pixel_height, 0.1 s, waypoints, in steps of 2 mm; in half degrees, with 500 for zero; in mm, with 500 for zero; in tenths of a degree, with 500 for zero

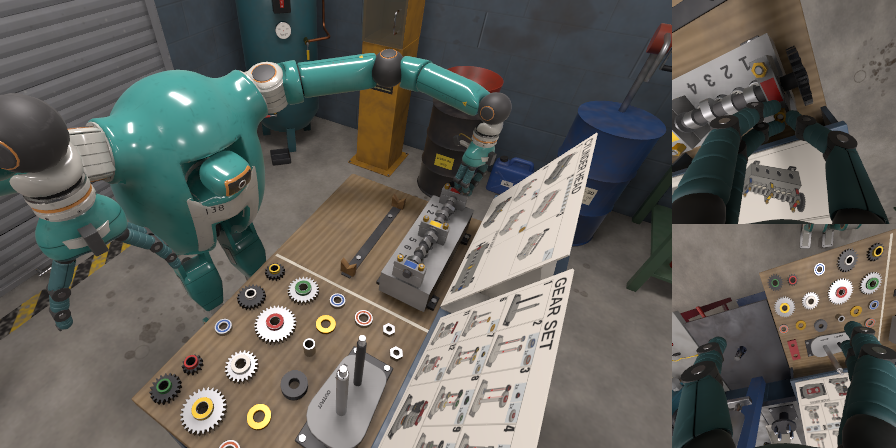R -291 424 314, 0 100 0, 70 0 72, 126, tips 0 -75 146, 12 74 147, -12 74 147. L 367 652 815, -1 100 -1, 83 1 55, 2, tips 0 10 145, 12 -12 147, -12 -6 145. Base. Camera 1629, 1 70 72, 100 -1 0

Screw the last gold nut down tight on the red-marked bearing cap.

R119284603500500500500 L467187489499560500498t500493497i500509497m500503498 B499500500
